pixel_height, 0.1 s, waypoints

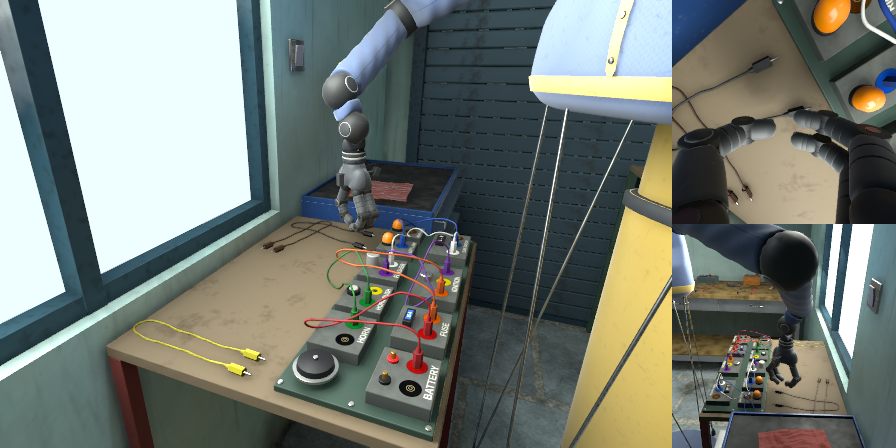R 52 396 1015, 3 100 0, 51 -1 -86, 19, tips 0 -21 159, 15 20 161, -15 20 160. Base. Camera 453, 0 36 93, 100 -1 0

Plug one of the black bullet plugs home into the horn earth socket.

R356225059483554468501t500500501i500500500m500500500 B500500500
